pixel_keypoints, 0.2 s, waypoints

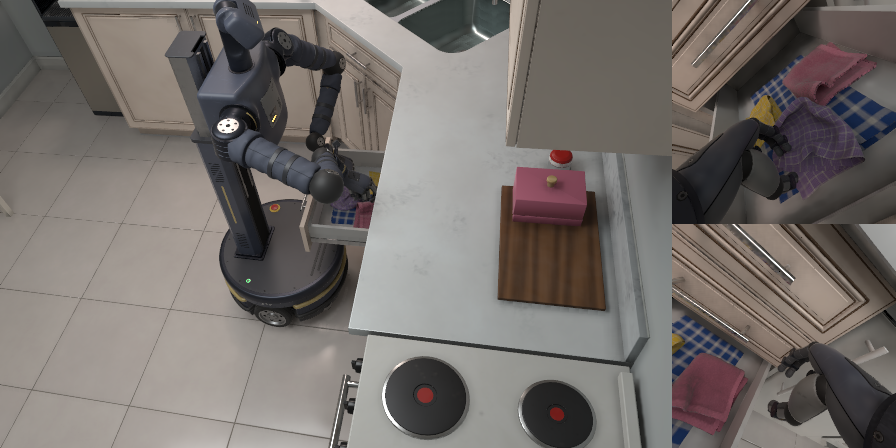R 96 -91 2021, 18 64 75, 96 4 -27, 44, tips 15 17 125, 24 76 126, 6 76 125, -10 40 66, -22 40 59. L 35 -161 2340, 7 63 78, -97 -12 19, 31, tips 15 -23 124, 24 -70 125, 6 -70 125, -10 -40 66, -21 -39 60. Base. Camera 2196, -11 -63 -77

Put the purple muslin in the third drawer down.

R522422500519459499535459501t500500500i500500500m500500500r500500500l500500500 L506407501501438502516440501t500500500i500500500m500500500r500500500l500500500 B500500500
